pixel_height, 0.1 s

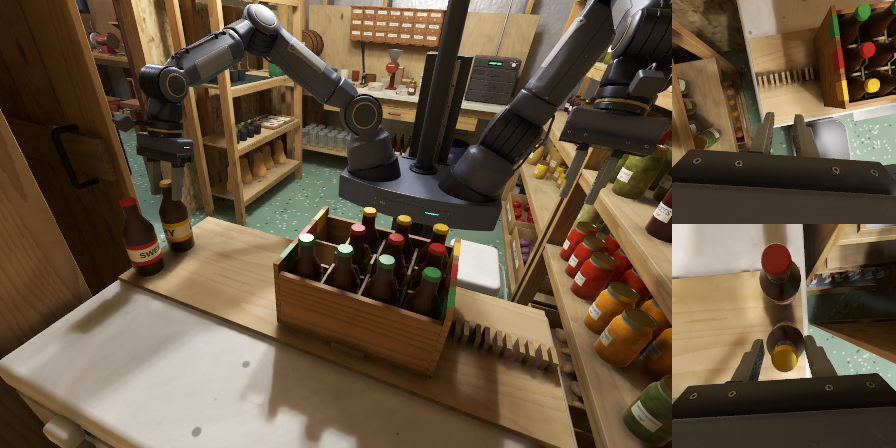R -359 335 633, -9 97 -24, -93 0 36, 49. L 391 205 446, -21 94 -27, -80 0 60, 23. Base. Camera 500, 3 53 85, 100 -5 0

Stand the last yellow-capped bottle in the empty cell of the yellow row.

R165191165500500500460 L578193296 B500500500
